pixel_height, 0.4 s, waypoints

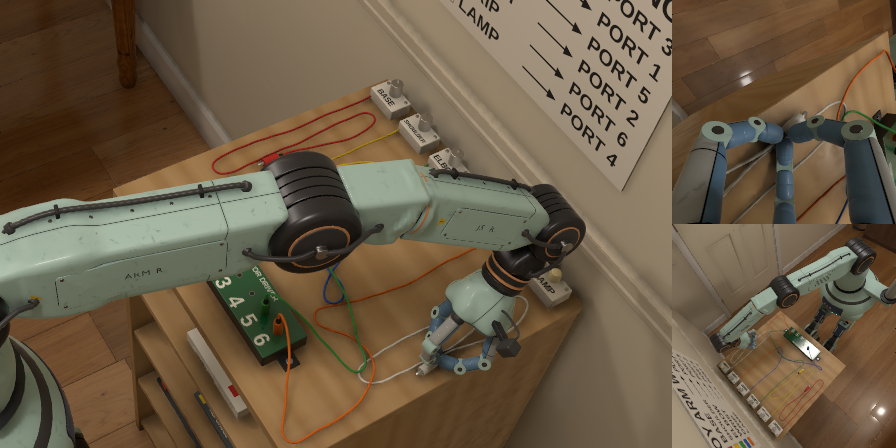R 274 1242 707, -42 84 -34, -87 -27 42, 6, tips 0 -10 132, 12 7 131, -8 5 132. Base. Camera 1249, 9 80 60, 99 -11 0

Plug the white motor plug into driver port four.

R435354026500500500494t500504498i497498499m505496496 B500500500
